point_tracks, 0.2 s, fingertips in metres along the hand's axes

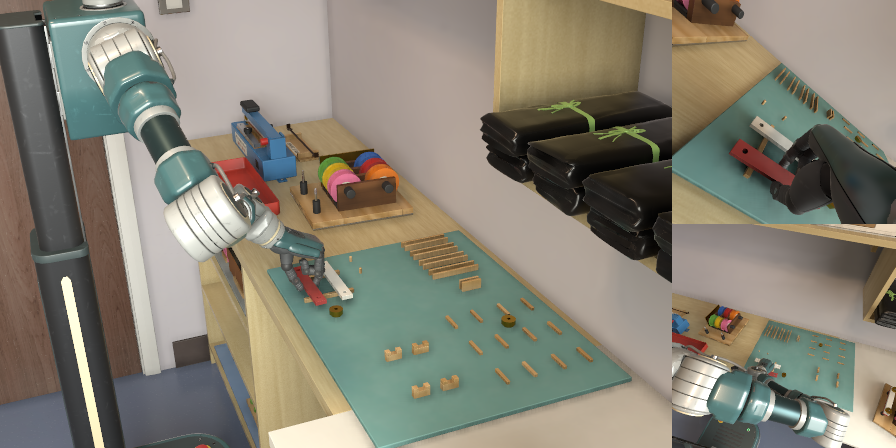R -55 114 1656, 13 89 45, 93 -26 26, 7, tips 15 32 124, 16 64 125, 6 44 67, -10 40 59, -21 40 54. Base. Camera 833, -4 -90 -43
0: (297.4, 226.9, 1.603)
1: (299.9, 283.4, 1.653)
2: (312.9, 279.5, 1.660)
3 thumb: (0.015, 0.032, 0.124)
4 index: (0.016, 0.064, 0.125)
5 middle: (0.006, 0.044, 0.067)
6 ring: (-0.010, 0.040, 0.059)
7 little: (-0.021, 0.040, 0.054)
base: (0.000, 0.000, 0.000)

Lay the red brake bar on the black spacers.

0: (297.1, 220.0, 1.603)
1: (301.3, 276.3, 1.654)
2: (311.0, 273.4, 1.659)
3 thumb: (0.016, 0.044, 0.121)
4 index: (0.017, 0.052, 0.121)
5 middle: (0.006, 0.044, 0.065)
6 ring: (-0.010, 0.041, 0.057)
7 little: (-0.021, 0.040, 0.053)
